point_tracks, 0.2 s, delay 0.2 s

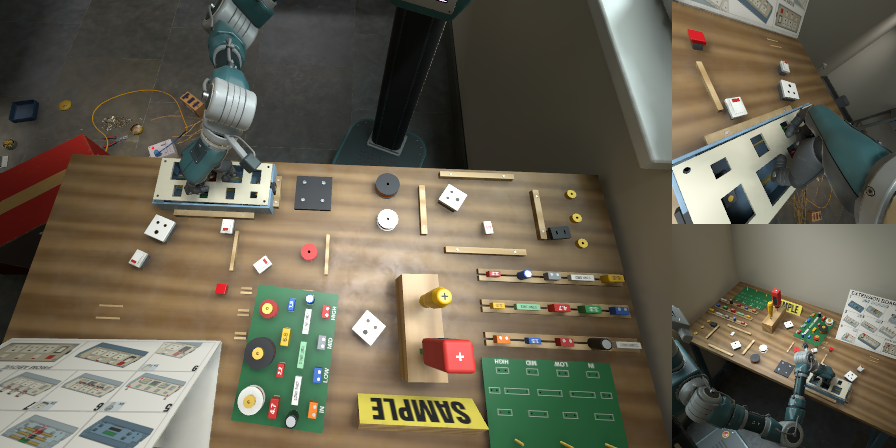R -270 -87 694, -3 28 96, -86 48 -17, 19, tips 16 23 107, 17 69 108, 7 45 63, -10 43 56, -22 42 51. Base. Camera 667, 1 -33 -95
0: (194.0, 159.0, 0.578)
1: (223.4, 180.4, 0.697)
2: (207.6, 188.3, 0.690)
3: (0.016, 0.023, 0.107)
4: (0.017, 0.069, 0.108)
5: (0.007, 0.045, 0.063)
6: (-0.010, 0.043, 0.056)
7: (-0.022, 0.042, 0.051)
base: (0.000, 0.000, 0.000)

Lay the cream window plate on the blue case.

0: (192.9, 160.4, 0.580)
1: (220.6, 183.0, 0.697)
2: (211.1, 187.9, 0.694)
3: (0.017, 0.029, 0.105)
4: (0.018, 0.062, 0.106)
5: (0.006, 0.045, 0.064)
